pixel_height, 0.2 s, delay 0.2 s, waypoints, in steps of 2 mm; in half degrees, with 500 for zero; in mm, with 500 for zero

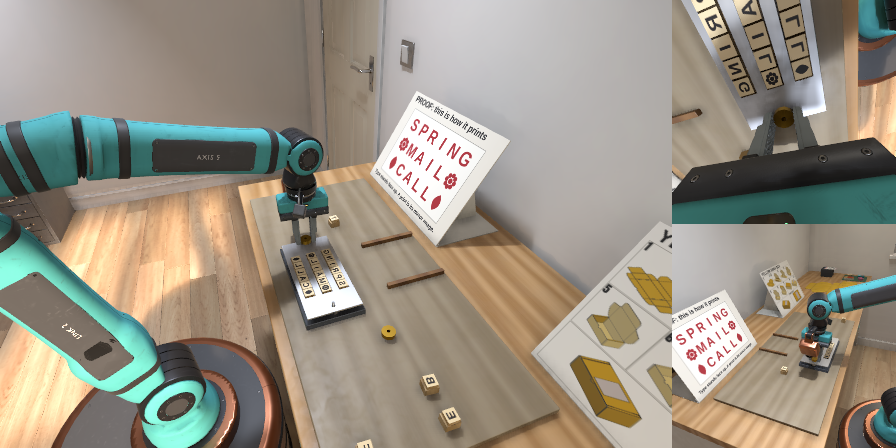R -87 540 695, 0 100 0, -96 0 -26, 26. Camera 1419, -1 58 81, 100 2 0

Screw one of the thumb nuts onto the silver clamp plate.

R304237440500628500489
